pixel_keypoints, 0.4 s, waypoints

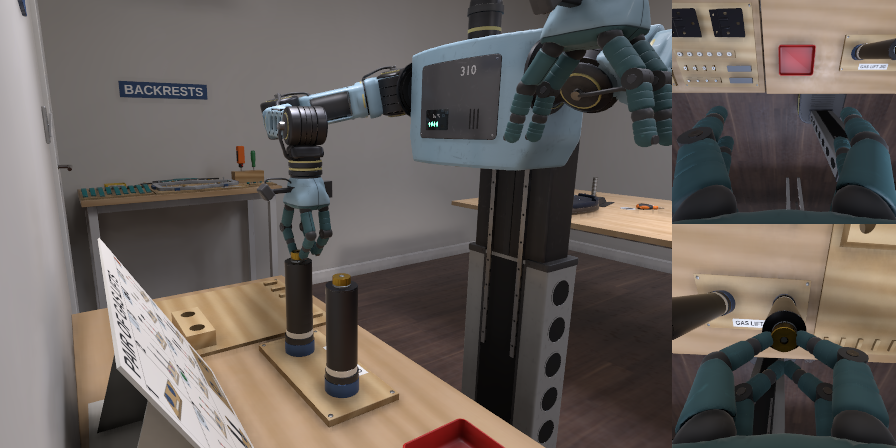R -53 46 816, 1 98 21, -57 -17 80, 19, tips 18 -17 129, 19 18 130, -19 5 130, -19 -4 130. L 242 -92 438, 1 98 21, -51 -18 84, 112, tips 19 66 131, 19 -66 131, -19 -66 131, -19 66 131. Base. Camera 416, 0 -98 -21

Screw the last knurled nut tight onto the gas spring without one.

R468438501477539500462531502t500498500i500502500m500502500r500498500 L758162500 B500500500
